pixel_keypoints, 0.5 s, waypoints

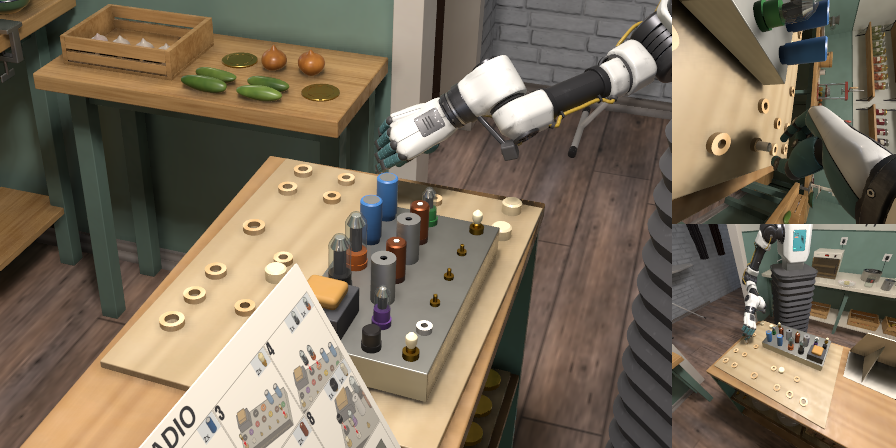R 91 -98 1675, -42 37 83, -78 32 -54, 14, tips 15 26 125, 15 68 126, 6 44 75, -10 40 66, -22 39 59. Base. Camera 882, 0 -85 -53

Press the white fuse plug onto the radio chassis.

R590362500580395513527426487t500461498i509538499m500559551r500500500l500500500 B500500500
